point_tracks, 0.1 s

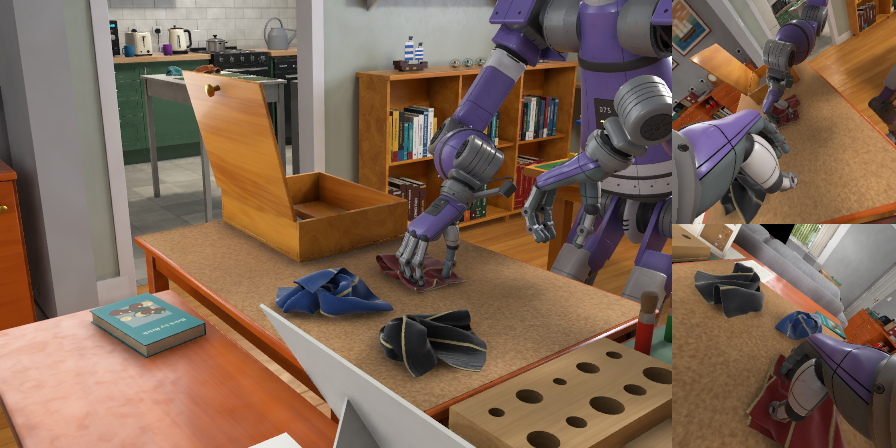R 172 91 1191, 0 96 29, -86 15 -49, 44, tips 15 17 124, 21 76 126, 4 76 125, -13 77 121. L 338 16 996, 1 95 30, 70 21 -68, 31, tips 15 -24 125, 21 -70 125, 4 -70 125, -13 -70 122. Base. Camera 1239, -1 -95 -30
0: (434.6, 209.0, 1.156)
1: (445.8, 270.7, 1.207)
2: (417.3, 277.4, 1.176)
3: (0.015, 0.017, 0.124)
4: (0.021, 0.076, 0.126)
5: (0.004, 0.076, 0.125)
6: (-0.013, 0.077, 0.121)
10: (570.1, 154.4, 0.960)
11: (578.9, 237.9, 0.978)
12: (546.6, 230.4, 1.013)
13: (0.015, -0.024, 0.125)
14: (0.021, -0.070, 0.125)
15: (0.004, -0.070, 0.125)
16: (-0.013, -0.070, 0.122)
base: (0.000, 0.000, 0.000)

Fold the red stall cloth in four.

0: (434.7, 211.2, 1.158)
1: (446.2, 272.6, 1.209)
2: (417.6, 279.5, 1.178)
3: (0.015, 0.018, 0.125)
5: (0.004, 0.077, 0.126)
10: (569.7, 154.7, 0.960)
11: (578.6, 238.2, 0.978)
12: (546.3, 230.7, 1.013)
14: (0.021, -0.070, 0.126)
15: (0.004, -0.070, 0.126)
